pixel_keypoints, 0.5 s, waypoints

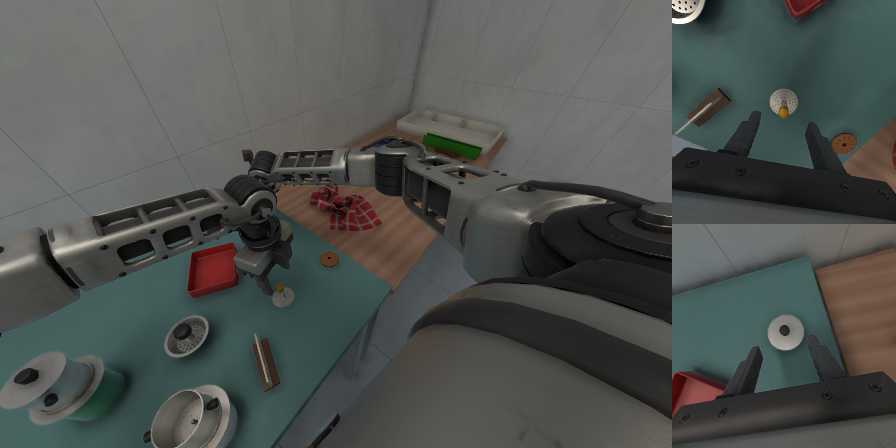R -248 -61 674, -44 30 85, 67 -51 53, 58. L -129 113 483, 0 72 70, 37 -65 67, 58. Base. Camera 510, 0 -72 -70

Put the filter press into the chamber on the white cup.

R423442501 L432543571449578540436606580 B500500500
